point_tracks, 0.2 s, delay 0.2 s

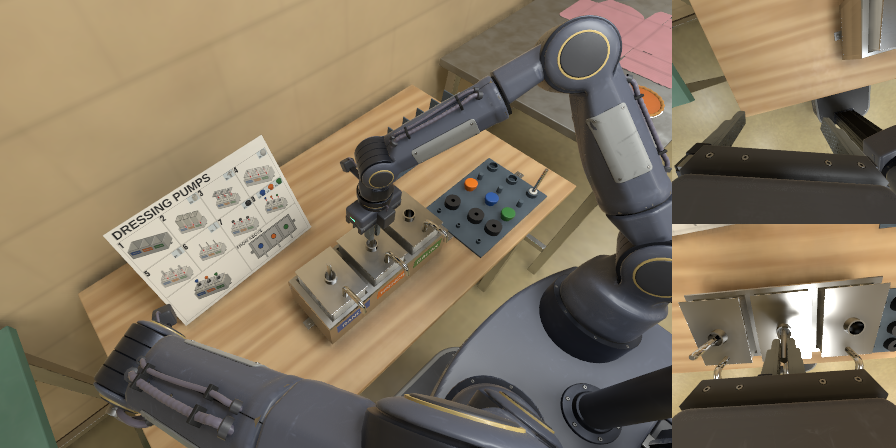R 80 18 826, 5 55 83, 76 -56 33, 9. L -179 263 560, 5 55 84, 94 -31 15, 110. Base. Camera 906, -5 -55 -83
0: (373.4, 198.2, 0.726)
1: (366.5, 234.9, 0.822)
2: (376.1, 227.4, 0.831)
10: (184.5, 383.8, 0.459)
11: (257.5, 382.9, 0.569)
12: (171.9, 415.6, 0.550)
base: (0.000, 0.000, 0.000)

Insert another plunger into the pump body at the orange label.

0: (373.1, 204.2, 0.743)
1: (364.4, 241.0, 0.837)
2: (377.7, 230.6, 0.850)
10: (184.6, 383.9, 0.459)
11: (257.5, 383.0, 0.569)
12: (171.9, 415.7, 0.550)
base: (0.000, 0.000, -0.001)
